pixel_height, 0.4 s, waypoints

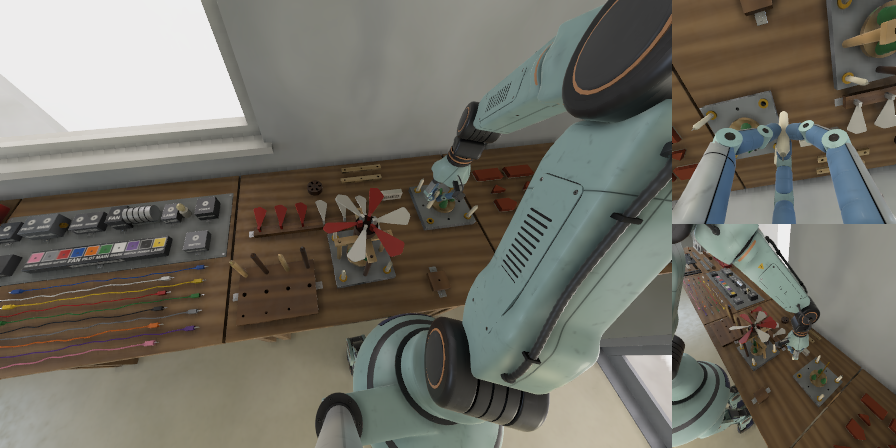R 305 550 427, -1 100 0, -82 -1 57, 6, tips 0 -12 144, 9 5 144, -9 5 144. Base. Camera 754, 0 86 51, 100 0 0

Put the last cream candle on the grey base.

R439206122500512499516t500524484i472482474m528483475
